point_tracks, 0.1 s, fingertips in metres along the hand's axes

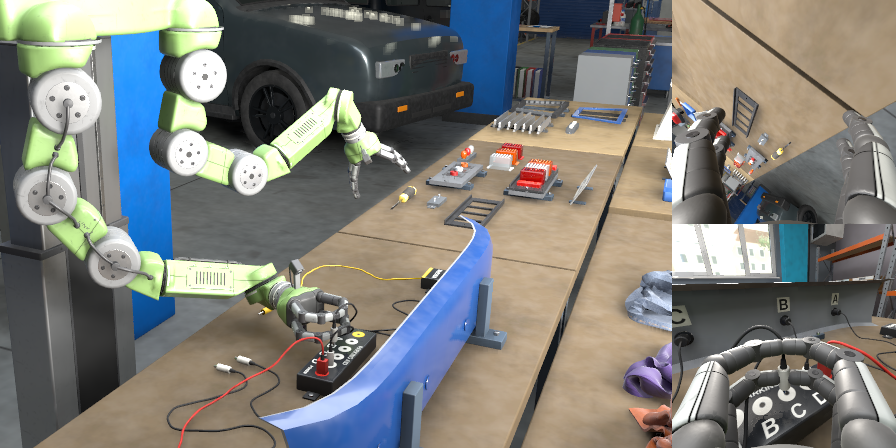R 3 185 1422, 62 25 -74, -78 20 -59, 0, tips 18 -6 130, 18 4 130, -18 10 129, -18 -11 129. L 117 -121 2096, 44 69 58, -88 45 14, 126, tips 18 74 147, 18 -74 147, -18 -74 147, -18 74 147. Base. Camera 705, 2 -95 -31
0: (297.5, 303.8, 1.511)
1: (340.8, 324.0, 1.428)
2: (332.1, 327.1, 1.416)
3 thumb: (0.018, -0.006, 0.130)
4 index: (0.018, 0.004, 0.130)
5 middle: (-0.018, 0.010, 0.129)
6 ring: (-0.018, -0.011, 0.129)
10: (359.9, 143.9, 2.026)
11: (354.5, 189.8, 2.106)
12: (403.4, 164.9, 2.086)
13 thumb: (0.018, 0.074, 0.147)
14 index: (0.018, -0.074, 0.147)
15 middle: (-0.018, -0.074, 0.147)
16 ring: (-0.018, 0.074, 0.147)
base: (0.000, 0.000, 0.000)

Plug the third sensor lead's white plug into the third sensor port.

0: (301.2, 307.8, 1.502)
1: (345.1, 328.4, 1.419)
2: (336.3, 331.6, 1.407)
3 thumb: (0.018, 0.016, 0.111)
4 index: (0.018, -0.028, 0.098)
5 middle: (-0.018, -0.021, 0.101)
6 ring: (-0.018, 0.021, 0.102)
10: (359.7, 143.8, 2.026)
11: (354.3, 189.7, 2.106)
12: (403.3, 164.8, 2.086)
